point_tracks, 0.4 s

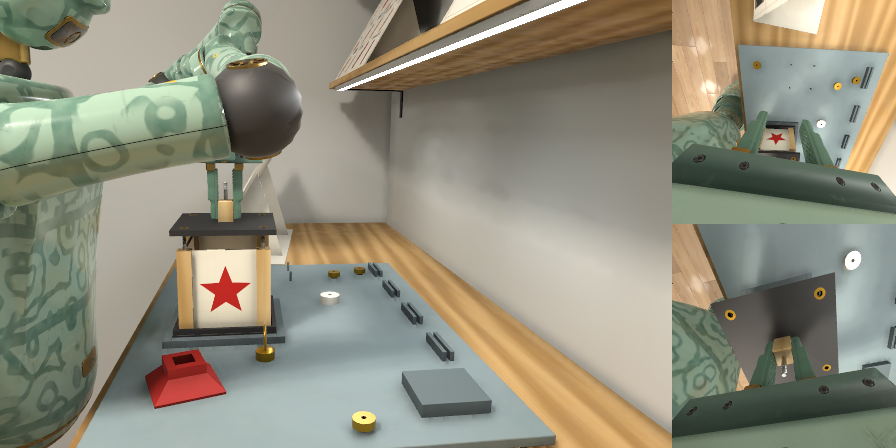R -167 -20 800, -1 98 18, 99 -1 16, 21. L -181 -161 1011, -2 98 18, 100 3 -2, 46. Base. Camera 322, 2 -98 -18
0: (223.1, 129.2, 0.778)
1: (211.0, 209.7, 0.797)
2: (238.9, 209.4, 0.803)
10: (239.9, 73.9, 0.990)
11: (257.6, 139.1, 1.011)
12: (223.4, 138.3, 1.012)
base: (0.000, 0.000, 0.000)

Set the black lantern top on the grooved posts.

0: (223.1, 133.2, 0.779)
1: (218.2, 213.6, 0.799)
2: (231.7, 213.4, 0.802)
10: (239.9, 73.8, 0.989)
11: (257.6, 139.1, 1.010)
12: (223.4, 138.3, 1.012)
